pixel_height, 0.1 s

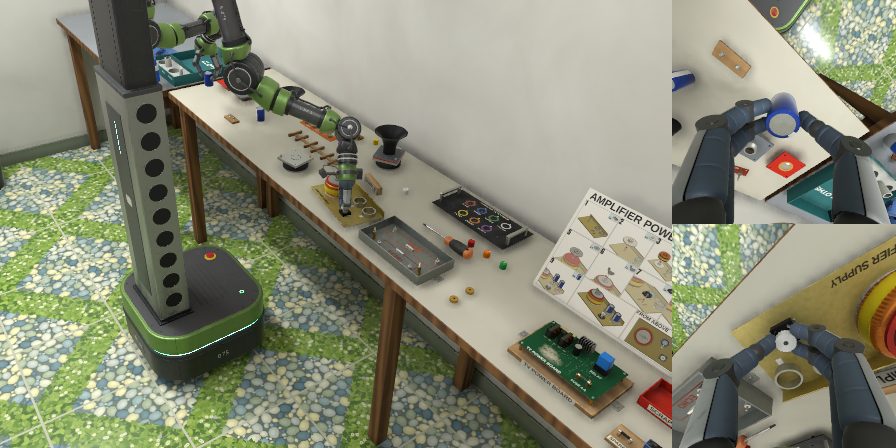R 72 1062 1595, 0 100 1, -3 -1 100, 13, tips 0 -15 145, 12 15 146, -12 15 146. L -462 946 2308, 0 100 0, -96 0 29, 26, tips 0 22 145, 12 -21 146, -12 -21 146. Base. Camera 1101, 2 58 82, 100 -4 0

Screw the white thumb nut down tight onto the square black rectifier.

R344205039499582501487t500514494i500489496m500491497 L207074155500500500485t500486496i500512496m500512496 B500500500
